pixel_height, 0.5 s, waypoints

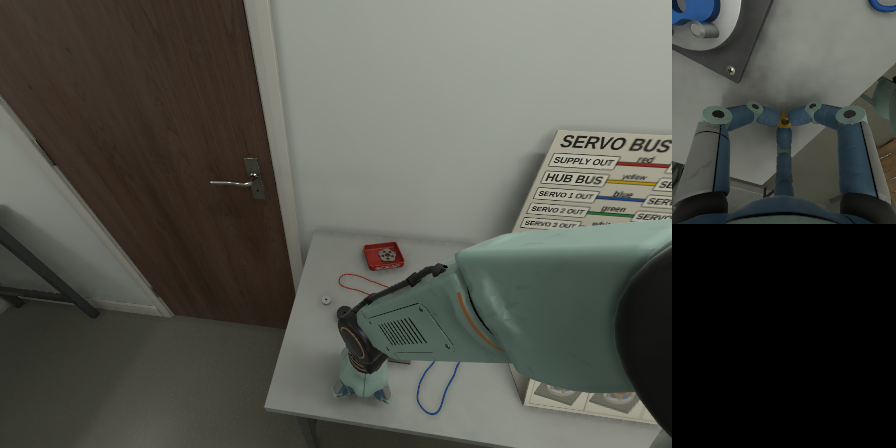R 51 614 186, 0 100 0, -10 0 -100, 12, tips 0 -14 132, 12 7 132, -12 7 132. Base. Camera 625, 0 66 75, 100 0 0

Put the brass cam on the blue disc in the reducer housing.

R363372058500501500488t500503498i496498497m504497498
